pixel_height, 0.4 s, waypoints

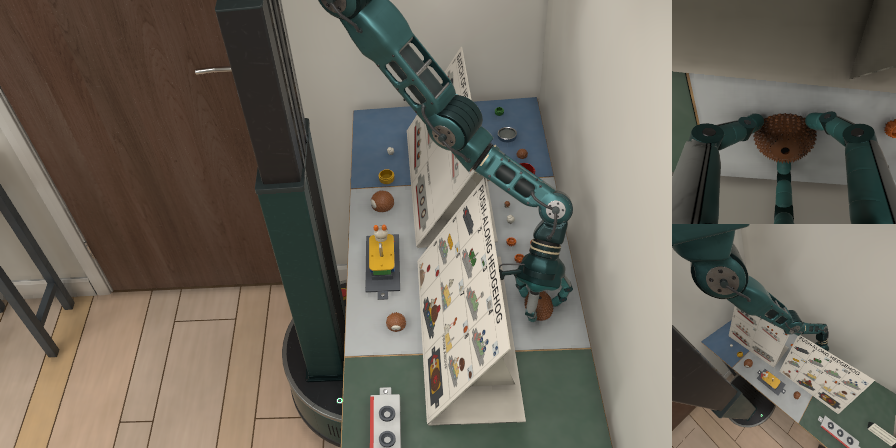R 267 1401 1005, 0 100 0, 44 0 90, 58, tips 0 -36 153, 33 19 153, -33 19 153. Base. Camera 1417, -9 73 67, 99 12 0

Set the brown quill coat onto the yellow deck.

R537301021499500500485t500509497i489494496m511494496 B500500500
